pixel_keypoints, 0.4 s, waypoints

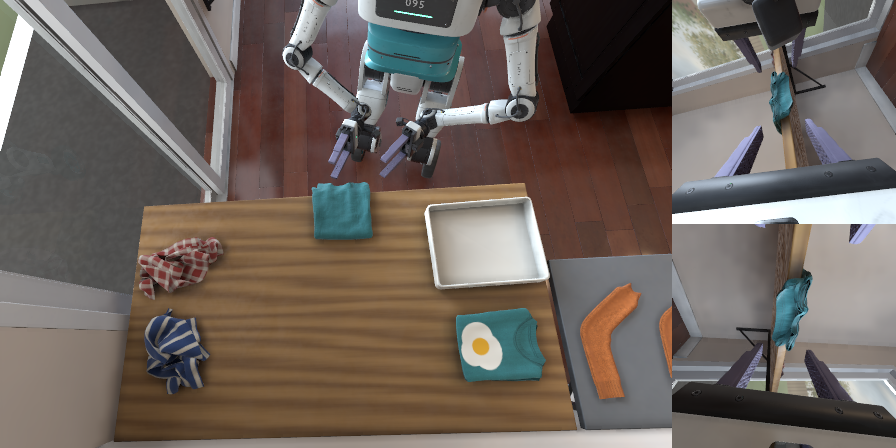R -7 -192 1247, -38 84 -38, -7 -43 -90, 78. L 166 -196 1234, -66 70 -28, 8 43 90, 78. Base. Camera 1899, -7 -30 -95

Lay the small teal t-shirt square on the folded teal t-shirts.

R500409468488463472485437459 L550412470528459474527433462 B500500500
